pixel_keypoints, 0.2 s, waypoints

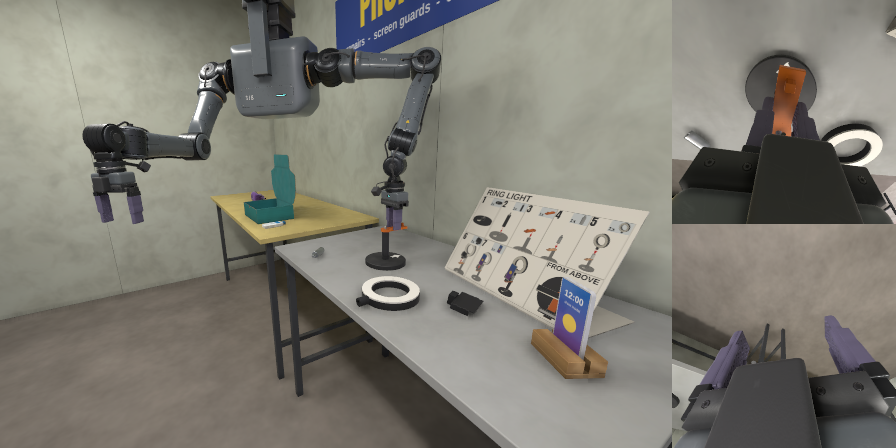R -580 -16 826, 3 97 25, -97 -3 26, 94. L 205 5 1077, 3 97 25, 44 21 -87, 26. Base. Camera 417, -3 -97 -25

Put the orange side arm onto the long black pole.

L557450500562504492552498507 B500500500
